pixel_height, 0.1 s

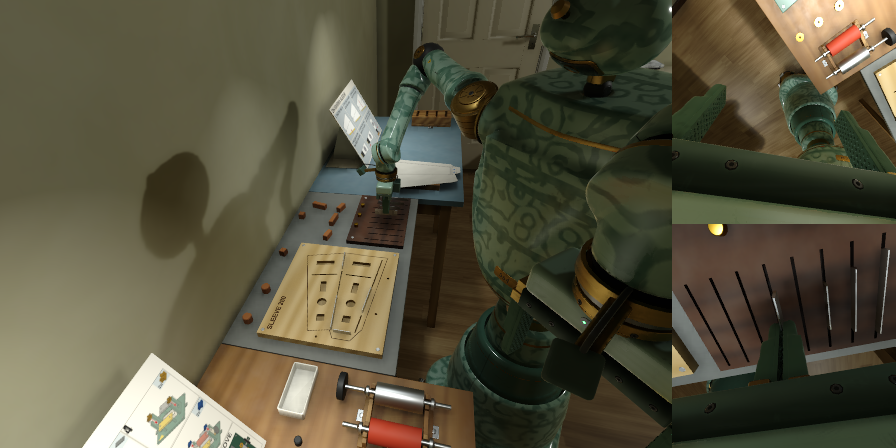R 113 696 985, 0 100 0, 25 0 97, 2. L 177 319 157, 0 100 0, -43 0 90, 110. Base. Camera 762, -5 60 80, 100 8 0

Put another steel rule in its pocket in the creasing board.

R380216071500500500498 L568393443 B500500500
